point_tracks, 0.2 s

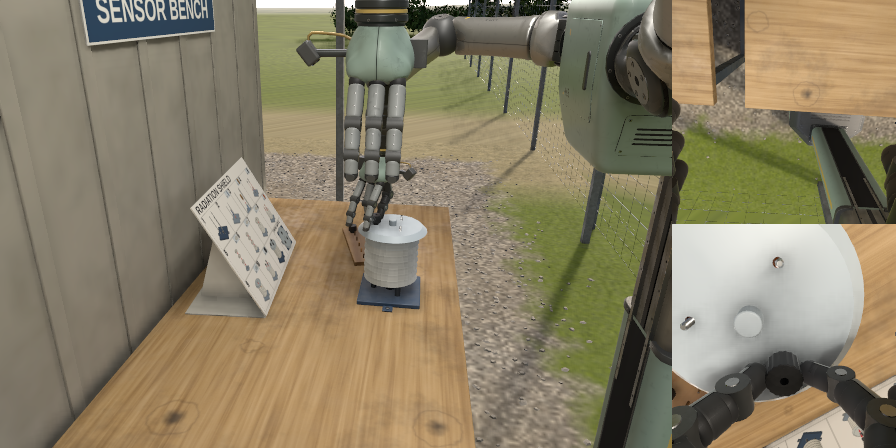R 95 -23 1263, -4 94 35, -59 26 -76, 18, tips 0 -19 144, 23 78 145, 0 17 146, -23 79 145. L 51 -90 658, 0 93 38, 16 -38 91, 126, tips 0 76 145, 23 -74 147, 0 -74 147, -23 -74 147. Base. Camera 660, 0 -93 -38
0: (378.5, 164.0, 1.221)
1: (379.4, 211.3, 1.278)
2: (370.9, 215.3, 1.249)
3: (0.000, -0.019, 0.144)
4: (0.023, 0.078, 0.145)
5: (0.000, 0.017, 0.146)
6: (-0.023, 0.079, 0.145)
10: (379.4, 48.2, 0.612)
11: (381.5, 136.8, 0.724)
12: (370.7, 166.8, 0.591)
13: (0.000, 0.076, 0.145)
14: (0.023, -0.074, 0.147)
15: (0.000, -0.074, 0.147)
16: (-0.023, -0.074, 0.147)
base: (0.000, 0.000, 0.000)

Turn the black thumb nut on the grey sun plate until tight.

0: (378.6, 163.5, 1.220)
1: (379.0, 211.8, 1.270)
2: (371.5, 213.9, 1.255)
3: (0.000, -0.018, 0.144)
4: (0.023, 0.079, 0.145)
5: (0.000, 0.015, 0.146)
6: (-0.023, 0.080, 0.145)
10: (379.3, 48.3, 0.612)
11: (381.3, 137.0, 0.724)
12: (370.6, 167.0, 0.591)
